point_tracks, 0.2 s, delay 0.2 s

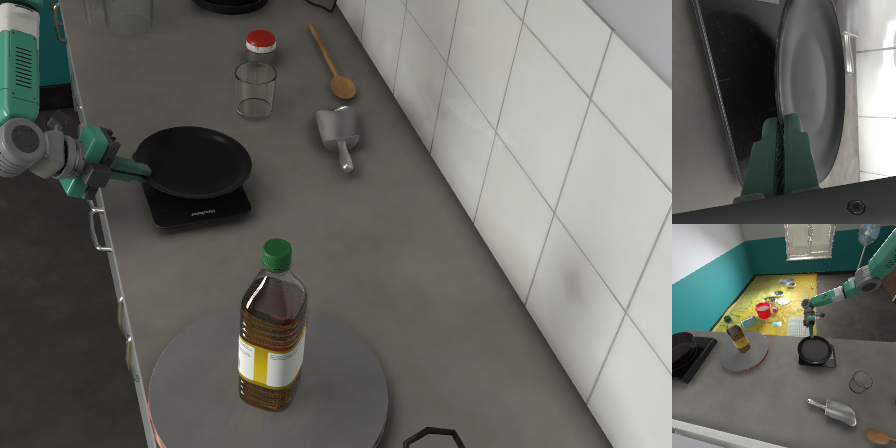R -326 -86 1570, 71 13 69, 50 -78 -38, 3. Base. Camera 1094, 8 -74 -67
0: (74.9, 159.0, 1.488)
1: (136.9, 177.4, 1.575)
2: (142.9, 166.2, 1.566)
base: (0.000, 0.000, 0.000)

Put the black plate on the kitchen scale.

0: (76.0, 171.5, 1.505)
1: (138.2, 187.6, 1.591)
2: (143.1, 178.1, 1.583)
